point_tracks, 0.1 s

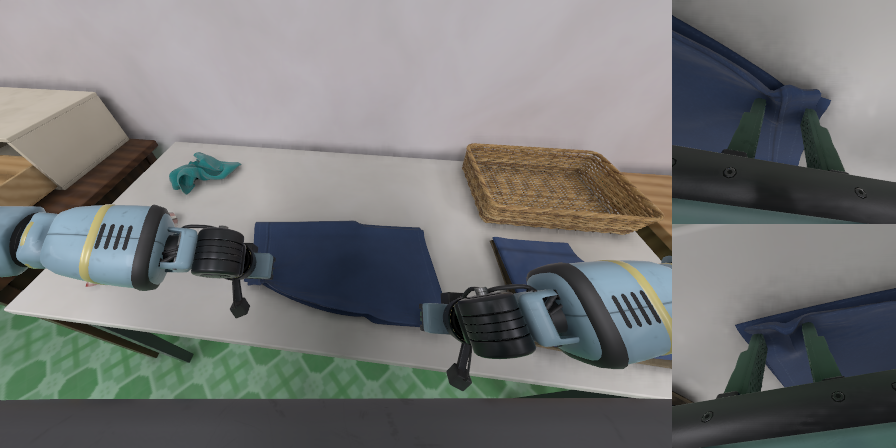R 213 200 507, 3 33 94, -100 -5 5, 36. L -186 118 576, 1 34 94, -100 -4 2, 36. Base. Head 0 50. Camera 542, 0 -64 -77
0: (460.8, 319.1, 0.394)
1: (447.8, 317.4, 0.506)
2: (421.0, 315.5, 0.508)
10: (239.5, 262.7, 0.463)
11: (247.0, 271.0, 0.577)
12: (270.0, 272.0, 0.575)
base: (0.000, 0.000, 0.000)
head: (-0.002, 0.872)

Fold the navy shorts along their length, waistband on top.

0: (461.9, 319.0, 0.394)
1: (448.6, 317.4, 0.506)
2: (421.8, 315.5, 0.508)
10: (238.5, 262.6, 0.463)
11: (246.3, 270.9, 0.577)
12: (269.3, 272.0, 0.575)
